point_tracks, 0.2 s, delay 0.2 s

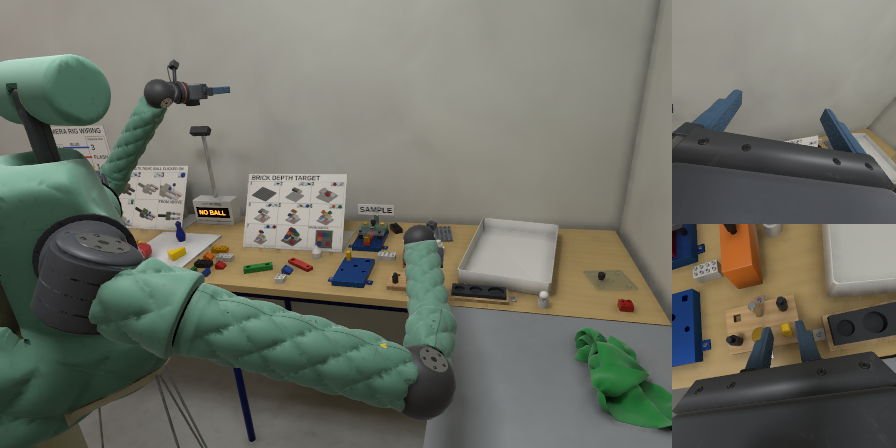R 275 134 1369, 26 43 87, 95 4 -30, 32. L -410 -457 1523, 62 -29 73, 78 20 -59, 110. Base. Camera 767, -9 -92 -39
0: (421.7, 252.5, 1.265)
1: (416.7, 266.4, 1.377)
2: (433.9, 267.6, 1.361)
10: (183.4, 91.0, 1.436)
11: (226.4, 88.8, 1.485)
12: (202.5, 88.0, 1.562)
base: (0.000, 0.000, 0.000)

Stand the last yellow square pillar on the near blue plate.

0: (421.8, 254.5, 1.273)
1: (416.7, 268.2, 1.384)
2: (433.9, 269.5, 1.369)
10: (183.5, 91.1, 1.436)
11: (226.4, 88.9, 1.485)
12: (202.6, 88.1, 1.562)
